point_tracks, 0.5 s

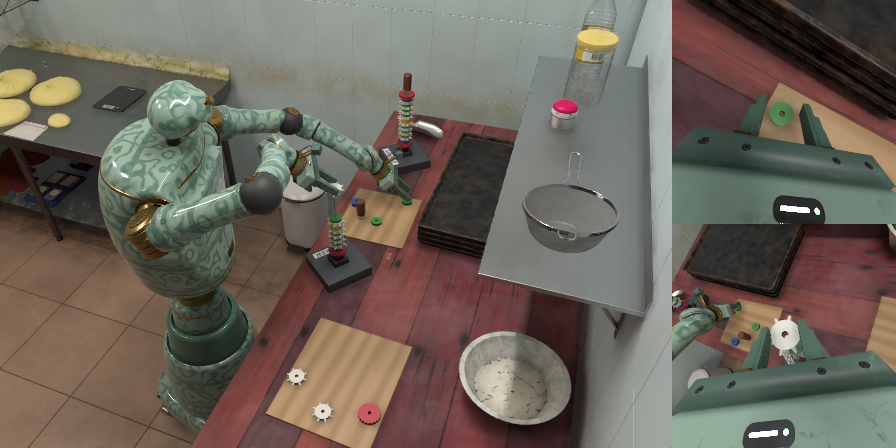R -7 -109 1608, 75 39 54, 14 70 -70, 37. L 254 -110 2033, 72 55 42, -7 66 -75, 47. Base. Camera 2120, -4 -75 -66
0: (299.3, 165.7, 1.544)
1: (331.1, 178.0, 1.628)
2: (333.8, 191.3, 1.588)
10: (383.0, 172.6, 1.983)
11: (406.3, 198.1, 2.008)
12: (405.9, 186.6, 2.058)
base: (0.000, 0.000, 0.000)

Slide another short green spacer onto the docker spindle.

0: (299.5, 167.5, 1.547)
1: (331.3, 179.9, 1.631)
2: (333.9, 192.5, 1.593)
10: (383.2, 174.6, 1.988)
11: (406.5, 200.0, 2.013)
12: (406.1, 188.4, 2.063)
